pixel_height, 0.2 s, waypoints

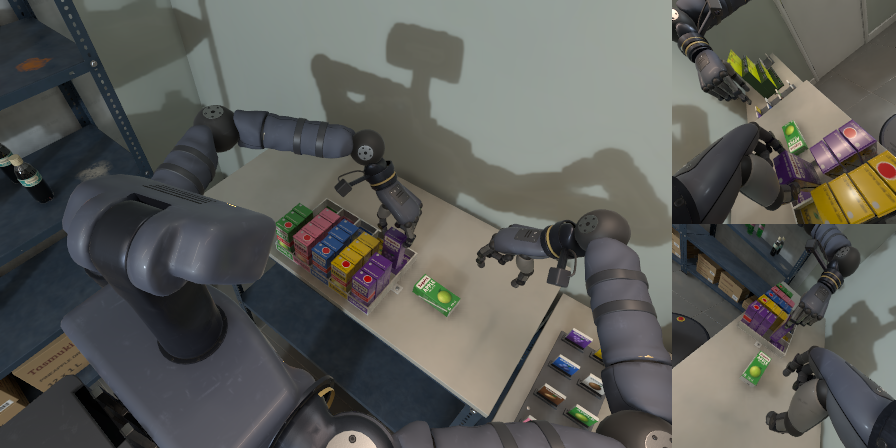R 321 695 455, 0 100 0, -77 0 64, 38, tips 15 11 124, 15 83 126, 6 44 74, -10 40 66, -21 39 59. L 130 734 576, 0 100 0, -77 0 64, 27, tips 15 -18 124, 15 -75 125, 7 -44 65, -10 -42 58, -22 -41 52. Camera 877, -1 77 64, 100 1 0

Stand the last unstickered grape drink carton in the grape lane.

R498271181500500500501t500500500i500500500m500500500r500500500l500500500 L395236143500500500485t501492499i500506499m500500500r500501501l501501500
